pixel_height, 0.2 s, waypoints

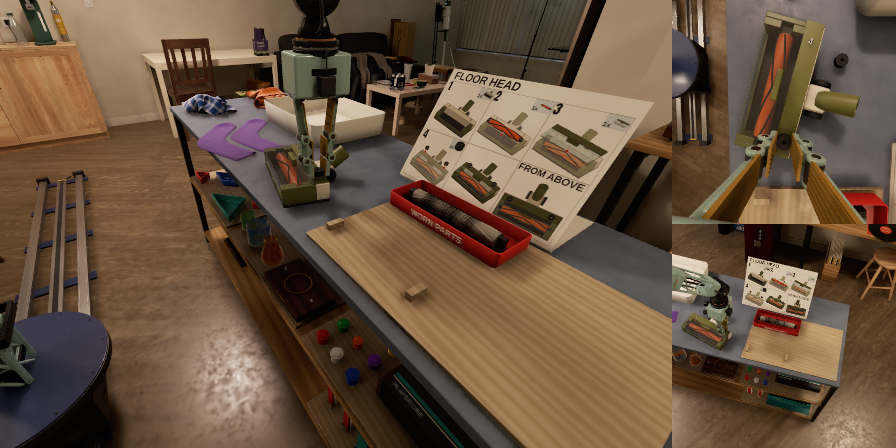R -40 312 709, -1 100 0, 90 1 45, 26. Base. Camera 391, 1 56 83, 100 -1 0

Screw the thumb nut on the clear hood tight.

R316165080500540500490
